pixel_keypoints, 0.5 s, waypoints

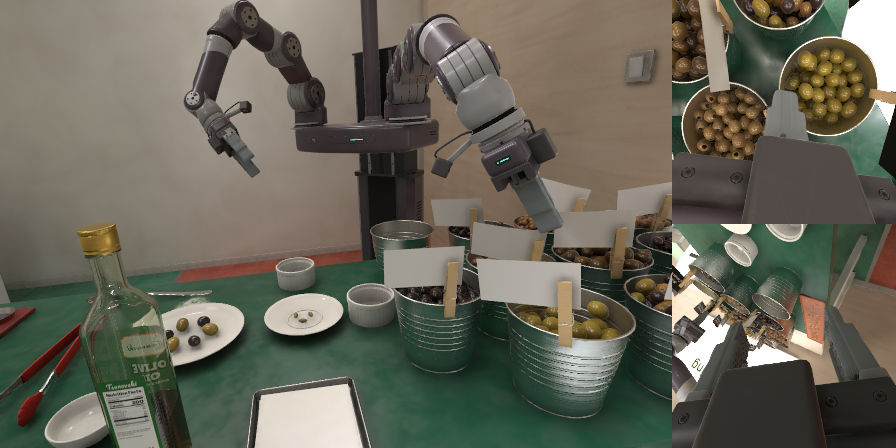R -215 -150 916, 64 73 -22, -3 31 95, 72. L 284 -4 492, 51 85 8, -53 39 -75, 0. Camera 376, -7 -95 -29

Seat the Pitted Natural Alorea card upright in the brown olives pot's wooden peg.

R386361500 L667382502708502503709493503
